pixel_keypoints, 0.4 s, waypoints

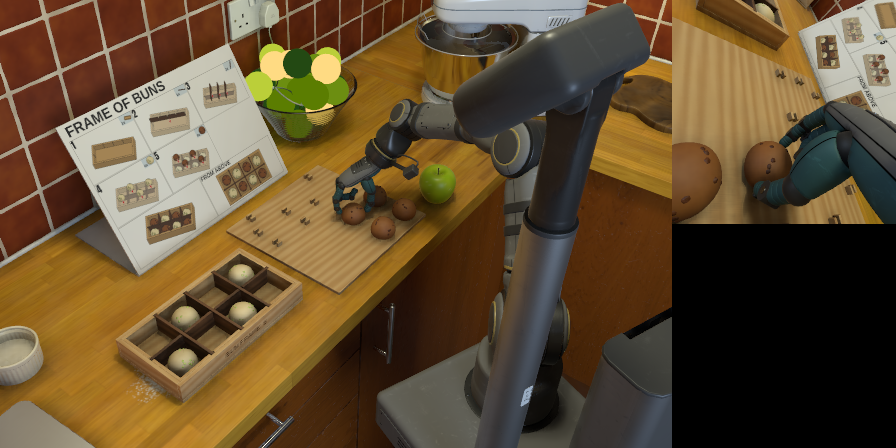R 34 -31 1440, 0 78 63, -99 8 -9, 28, tips 12 11 104, 12 67 105, 5 37 62. Base. Camera 927, 0 -77 -63

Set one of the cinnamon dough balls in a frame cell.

R517403501524476500508478501t501504500i501495500m500500497 B500500500
